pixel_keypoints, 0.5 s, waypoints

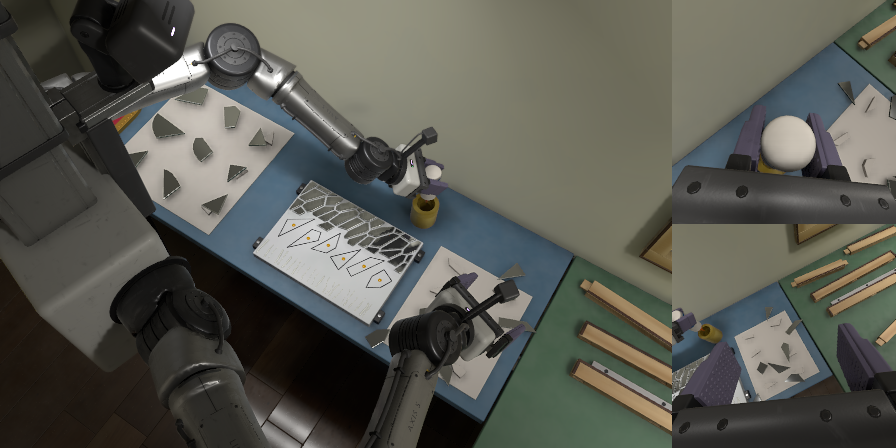R 233 129 1000, 66 -16 73, 59 71 -39, 94. L 209 -94 1374, 84 17 51, 11 88 -47, 35. Base. Camera 1323, -1 -48 -88

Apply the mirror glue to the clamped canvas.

R609657500 L551433534597465534593436531 B500500500
